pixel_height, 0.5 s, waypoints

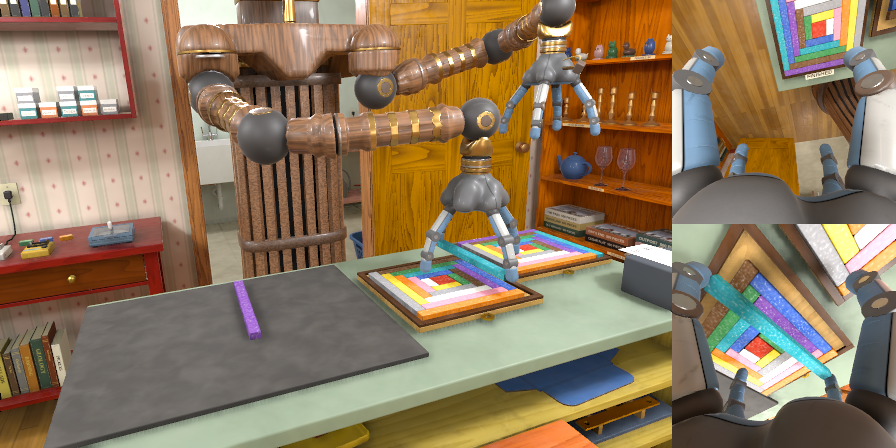R 269 352 942, -1 100 1, 36 1 -93, 195, tips 0 -121 172, 111 0 177, 0 121 172, -110 0 178. L 533 121 1233, 0 100 0, -59 0 -81, 195, tips 0 110 179, 110 0 179, 0 -110 179, -110 0 179. Camera 418, -1 27 96, 100 4 0

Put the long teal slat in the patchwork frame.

R491261050499501498500t501506503i500500500m500491504r500500500 L546127297500500500500
